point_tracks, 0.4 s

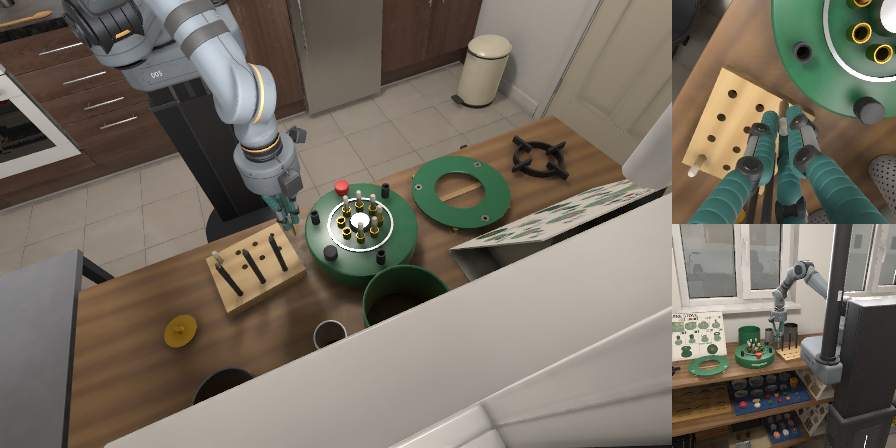R -100 -8 690, 9 57 82, 97 -23 6, 11. Base. Camera 687, -9 -57 -82
0: (274.0, 180.5, 0.591)
1: (280.4, 220.7, 0.689)
2: (294.8, 217.4, 0.690)
base: (0.000, 0.000, 0.000)

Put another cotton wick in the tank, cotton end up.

0: (324.6, 170.7, 0.570)
1: (324.7, 213.8, 0.667)
2: (338.1, 210.9, 0.668)
